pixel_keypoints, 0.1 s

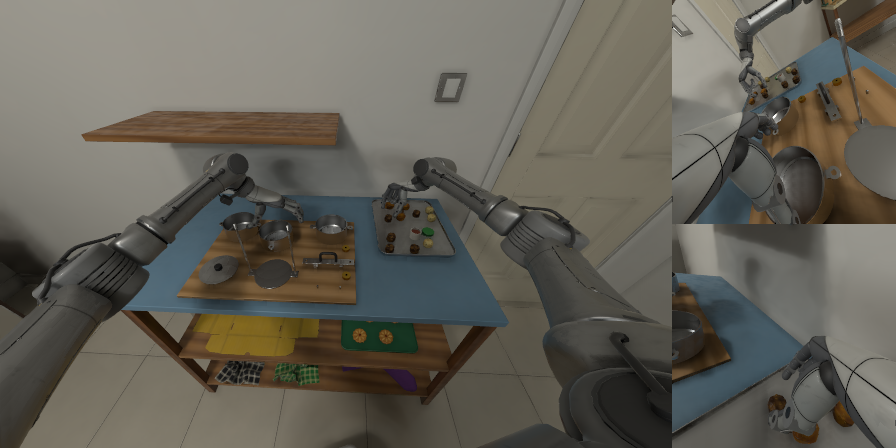R 206 -56 870, -29 84 46, -48 -54 69, 32, tips 13 18 134, 16 84 135, 6 48 80, -11 44 71. L -198 6 740, 0 78 62, -96 18 -22, 104, tips 7 31 120, 25 -134 120, 6 -134 121, -11 -134 117. Base. Head -14 38. Camera 552, 0 -79 -62

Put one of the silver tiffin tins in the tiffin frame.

R567438471556486479550478471t500500500i500500500m500500500r500500499 L433458492420506505458498497t500501500i500500500m500499499r500500500 B500500500
